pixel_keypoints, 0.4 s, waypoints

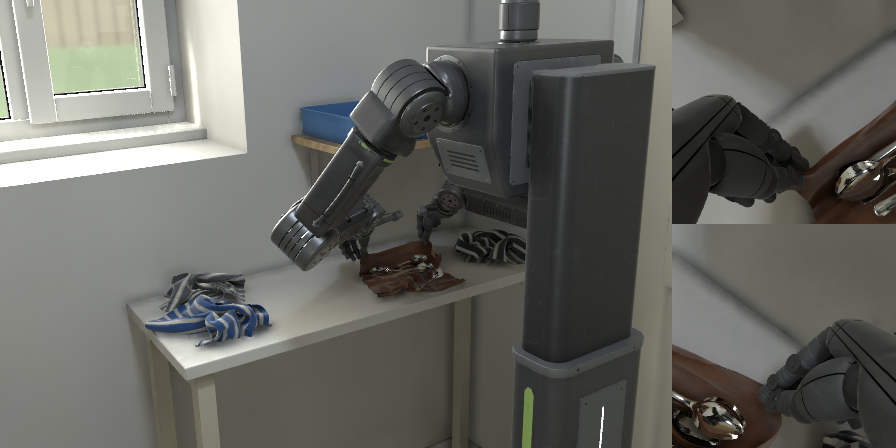R 220 37 1790, -4 88 46, -34 -45 83, 0, tips 14 37 105, 21 38 104, 6 40 106, -8 36 47, -18 35 43. L 62 71 1703, 17 83 54, 40 44 -80, 0, tips 13 -36 105, 22 -42 106, 5 -43 106, -11 -38 102, -24 -40 92. Base. Camera 1420, -3 -96 -29

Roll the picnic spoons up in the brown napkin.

R595453496592521497587515497t502522489i494491495m498489494r500500500l501499500 L518476494t502477489i494513494m500508496r500499500l500500500 B500500500
